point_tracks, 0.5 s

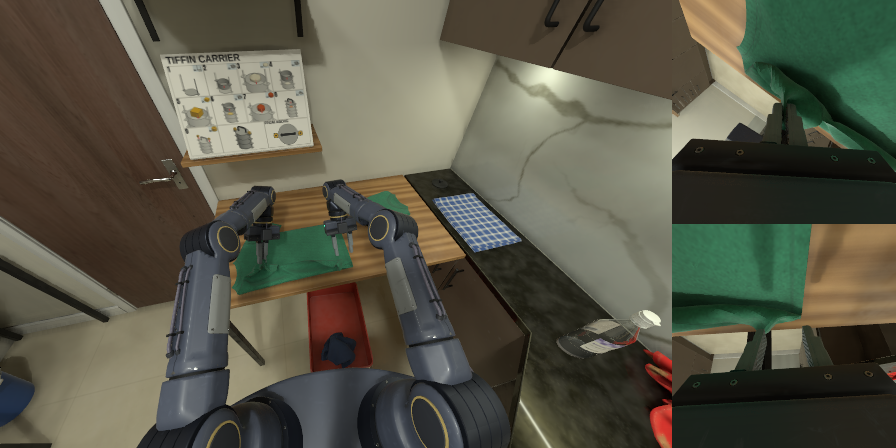R 29 98 825, 15 96 22, 96 -19 19, 44. L -260 126 786, -5 99 9, 76 -2 65, 5. Base. Head -7 46. Camera 724, 0 -70 -72
0: (338.1, 218.1, 0.799)
1: (334.4, 251.5, 0.819)
2: (351.1, 247.8, 0.831)
10: (261.4, 225.0, 0.774)
11: (264.2, 258.6, 0.794)
12: (257.3, 259.5, 0.778)
base: (0.000, 0.000, 0.000)
head: (-0.120, 0.798)

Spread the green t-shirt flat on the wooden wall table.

0: (339.1, 208.4, 0.765)
1: (333.7, 241.2, 0.807)
2: (350.6, 237.6, 0.819)
10: (261.4, 225.0, 0.775)
11: (264.5, 258.5, 0.795)
12: (257.0, 259.5, 0.777)
